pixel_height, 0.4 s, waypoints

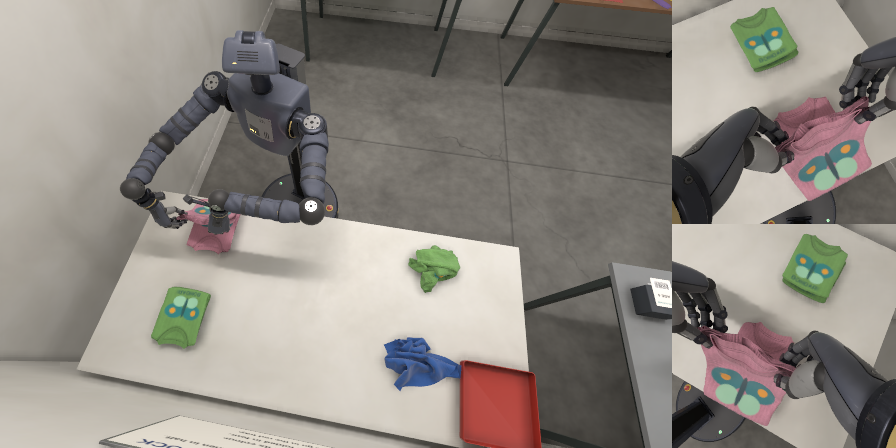R -604 1116 545, 40 79 46, -4 52 -86, 6, tips 16 38 124, 21 58 125, 4 59 125, -13 54 122, -27 56 109. L -472 1116 526, -26 80 54, 19 -51 84, 5, tips 15 -37 125, 21 -57 126, 4 -58 125, -13 -50 122, -28 -52 109. Base. Camera 1298, 0 91 42, 100 -1 0

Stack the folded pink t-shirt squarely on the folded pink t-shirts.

R187230125514500498494t500504499i500497499m500499500r500500500l500500500 L218234124514500498495t501496499i500502499m500501500r500500500l500500500
